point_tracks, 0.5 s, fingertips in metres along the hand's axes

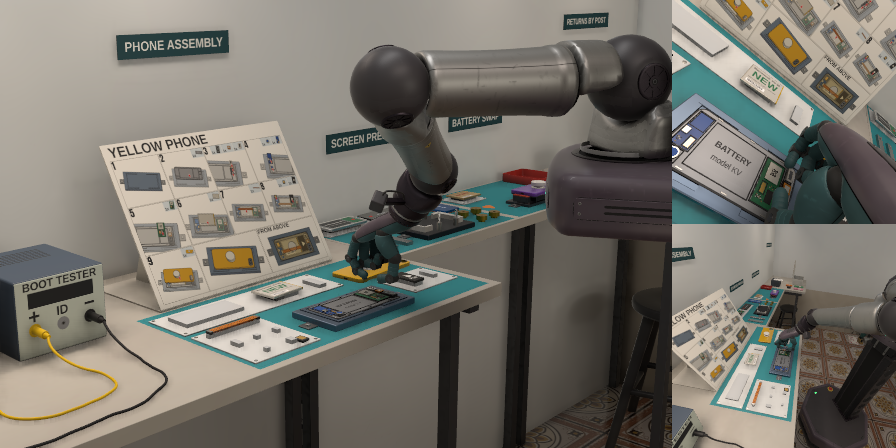R 63 100 1643, 1 97 24, -72 -16 67, 13, tips 17 27 106, 18 66 108, 7 43 74, -10 40 66, -22 39 59. Camera 525, 0 -97 -24
0: (372.6, 213.2, 1.615)
1: (379.6, 284.0, 1.633)
2: (365.3, 280.1, 1.654)
3 thumb: (0.017, 0.027, 0.106)
4 index: (0.018, 0.066, 0.108)
5 middle: (0.007, 0.043, 0.074)
6 ring: (-0.010, 0.040, 0.066)
7 little: (-0.022, 0.039, 0.059)

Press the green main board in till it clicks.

0: (372.7, 213.2, 1.615)
1: (384.1, 285.2, 1.626)
2: (361.1, 278.9, 1.661)
3 thumb: (0.067, 0.088, 0.085)
4 index: (0.022, 0.138, 0.102)
5 middle: (0.004, 0.140, 0.113)
6 ring: (-0.016, 0.113, 0.118)
7 little: (-0.034, 0.081, 0.104)
